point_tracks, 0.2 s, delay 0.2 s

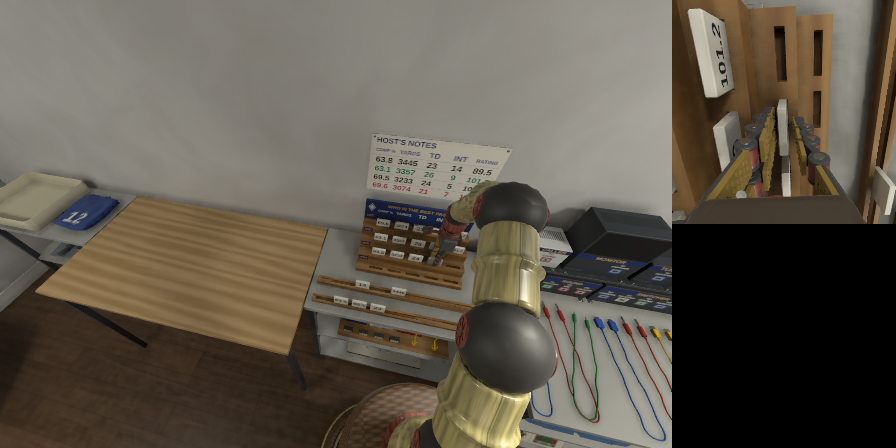R 413 146 1075, 0 65 76, -22 74 -64, 20. Base. Camera 992, 0 -67 -74
0: (444.1, 240.9, 0.985)
1: (434.9, 254.5, 1.088)
2: (435.1, 262.5, 1.063)
base: (0.000, 0.000, 0.000)

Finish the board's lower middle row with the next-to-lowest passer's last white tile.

0: (455.7, 236.4, 0.931)
1: (444.9, 251.1, 1.035)
2: (445.3, 259.4, 1.010)
